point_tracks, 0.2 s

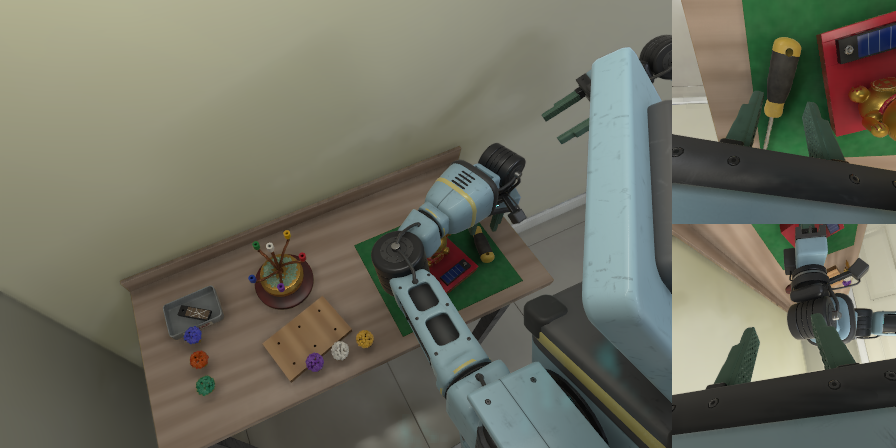R 454 -201 879, -72 50 48, 22 82 -52, 56. L 358 8 1041, 9 63 78, -99 17 -2, 42. Base. Camera 1769, -7 -53 -84
0: (616.4, 87.2, 0.822)
1: (546.9, 112.4, 0.899)
2: (565.0, 138.3, 0.859)
10: (491.7, 192.9, 0.948)
11: (469.5, 228.6, 1.040)
12: (494.6, 224.3, 1.042)
base: (0.000, 0.000, 0.000)

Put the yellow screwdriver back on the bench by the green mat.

0: (616.4, 87.1, 0.821)
1: (546.9, 112.3, 0.899)
2: (564.9, 138.2, 0.859)
10: (492.2, 195.0, 0.912)
11: (469.2, 231.9, 1.004)
12: (495.2, 227.5, 1.006)
